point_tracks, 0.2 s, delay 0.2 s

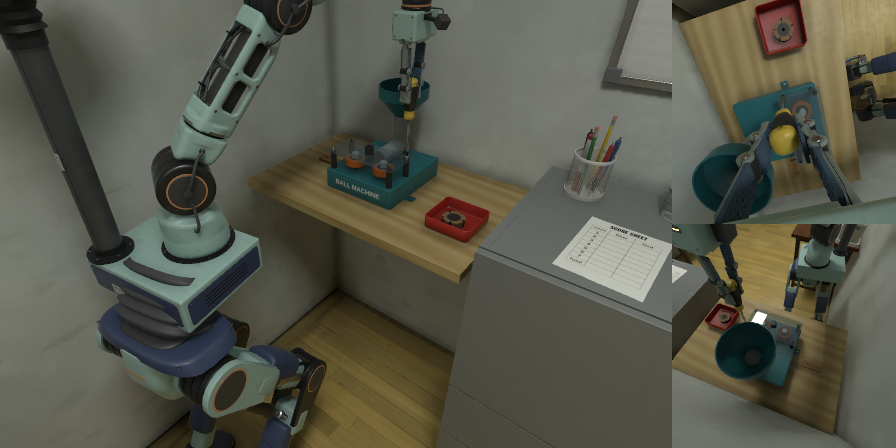R 180 -319 1047, 3 82 57, -65 45 -61, 32. Base. Camera 1425, -2 -82 -57
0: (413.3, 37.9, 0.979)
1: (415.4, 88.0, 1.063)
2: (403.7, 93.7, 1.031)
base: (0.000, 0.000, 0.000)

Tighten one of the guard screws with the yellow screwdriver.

0: (413.4, 39.0, 0.983)
1: (418.7, 91.8, 1.049)
2: (400.9, 91.8, 1.052)
